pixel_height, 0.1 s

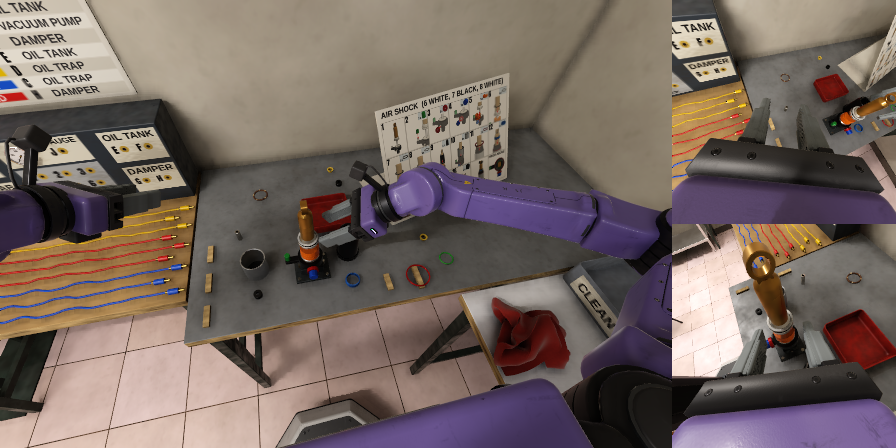R -15 487 357, -79 61 5, 6 -1 100, 52. L -325 361 331, 24 61 76, 95 0 -30, 39. Base. Camera 651, 0 80 60, 100 0 0

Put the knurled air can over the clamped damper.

R347223155500500502526 L139195290 B500500500
